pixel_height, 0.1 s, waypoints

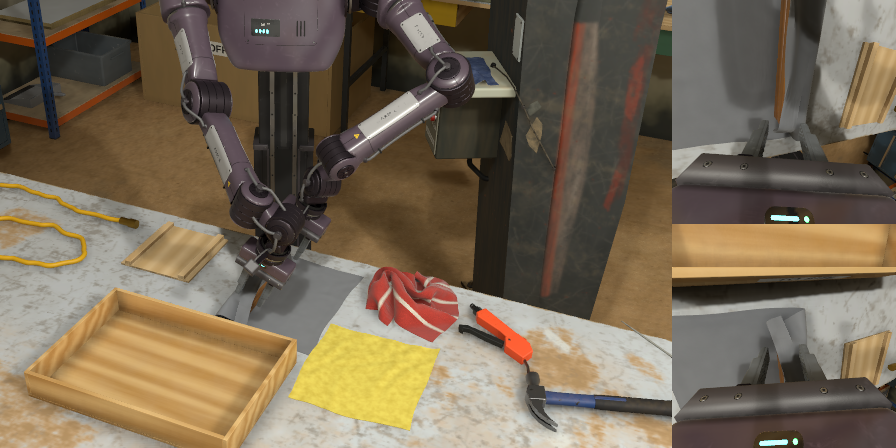R -143 1053 1415, -35 93 14, -86 -38 34, 42. L -73 1053 1594, -35 92 15, -86 -38 34, 43. Base. Camera 1114, 2 53 85, 100 -3 0

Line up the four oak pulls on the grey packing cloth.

R253293060499500500501 L289247061500500500501 B500500500
